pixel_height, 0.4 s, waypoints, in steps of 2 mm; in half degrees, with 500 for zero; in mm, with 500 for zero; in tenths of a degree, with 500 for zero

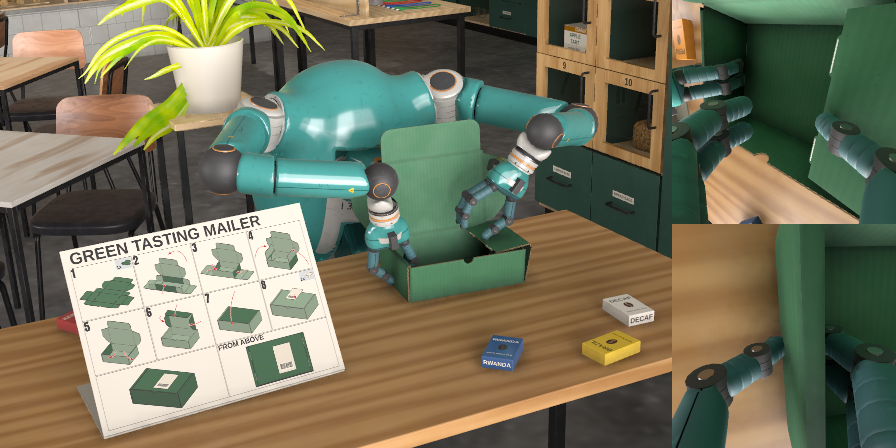R 74 806 1893, 9 96 26, 95 -16 27, 3, tips 0 -6 144, 12 15 146, -12 14 145. L 248 716 1929, -59 80 -7, 75 58 31, 50, tips 0 34 146, 12 -33 147, -12 -33 147. Base. Camera 1608, -2 34 94, 100 5 0

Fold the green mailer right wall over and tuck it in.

R392279398500500500497t500519490i500484494m500483493 L495207462495498514502t500502501i500499500m500500500 B500500500
